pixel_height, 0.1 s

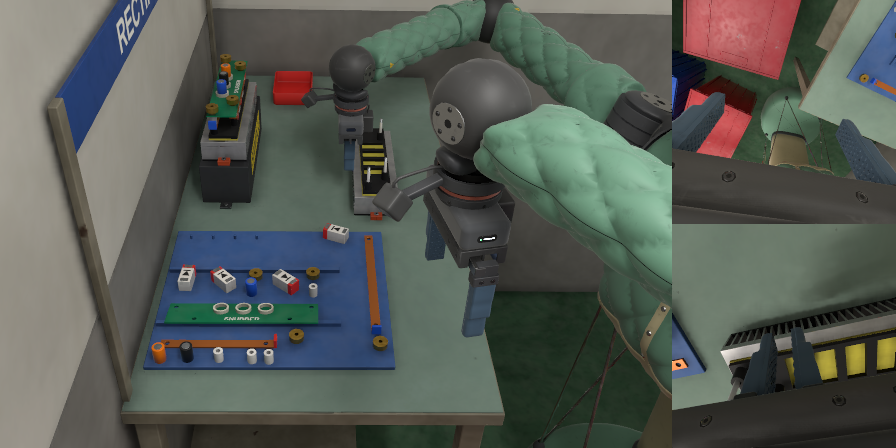R 41 795 1251, 0 100 0, 0 0 100, 16. L 133 508 560, 0 100 0, -21 0 98, 110. Base. Camera 876, 1 61 79, 100 -2 0

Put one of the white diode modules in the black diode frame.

R327172081500501501540 L452284368500500500500 B500500500
